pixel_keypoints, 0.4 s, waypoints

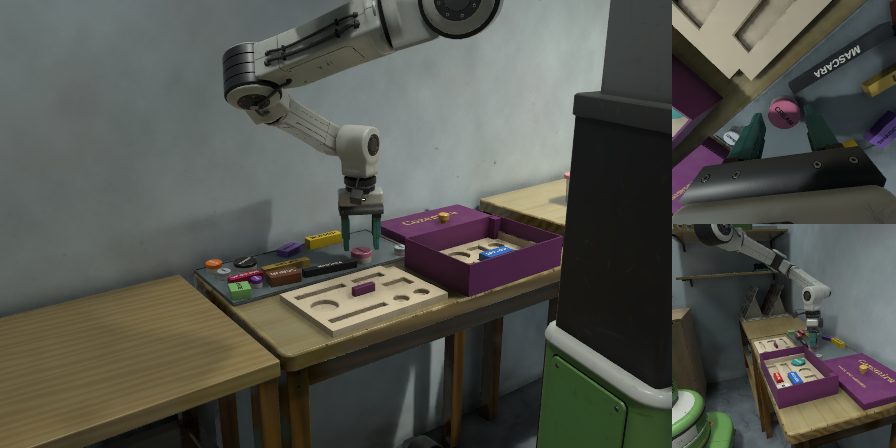R 56 43 1418, 3 95 31, -100 5 -5, 55. Base. Camera 535, -2 -95 -31

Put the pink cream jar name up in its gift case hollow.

R523461503541537503507540503 B500500500
